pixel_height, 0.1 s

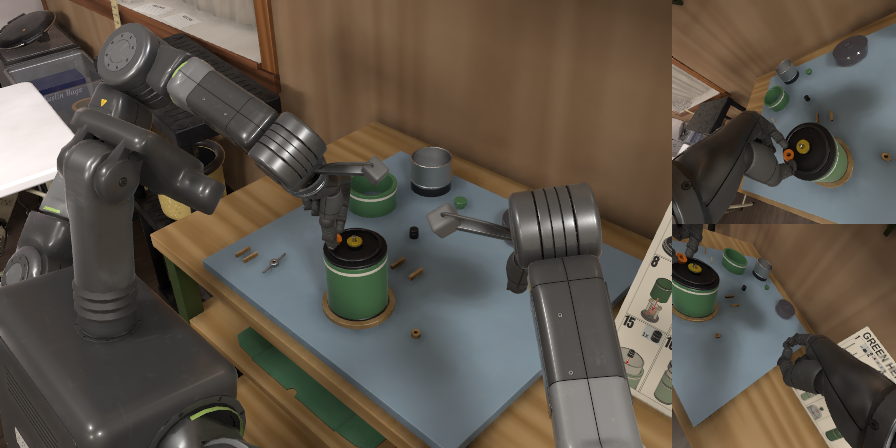R 188 560 586, -1 100 0, 33 1 94, 0, tips 33 78 95, 29 109 121, 5 40 64, -10 38 59, -22 37 54. L -36 594 796, 0 100 0, -29 0 -96, 11, tips 15 -28 124, 15 -66 126, 6 -43 74, -10 -40 66, -21 -39 59. Base. Camera 745, -4 59 81, 100 6 0

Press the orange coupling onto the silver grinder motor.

R526307185t501500500i500501500m500500500r500499500l500500500 L335232152500500500501t500500500i500500500m500500500r500499500l500500500 B500500500
